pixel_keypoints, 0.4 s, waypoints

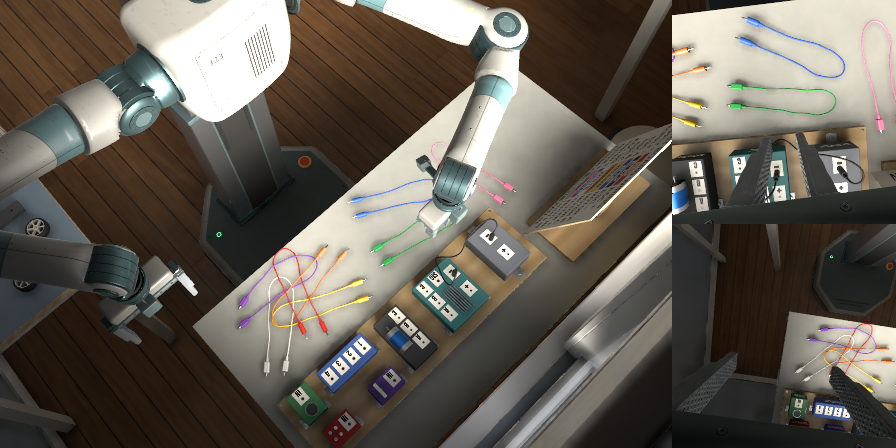R -336 172 1299, 7 38 92, 73 -65 21, 128. L 233 4 1536, 2 34 94, 71 -67 23, 34. Base. Camera 1589, -7 -38 -92

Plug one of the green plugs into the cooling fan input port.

R306605500 L613472514593479514587510510 B500500500
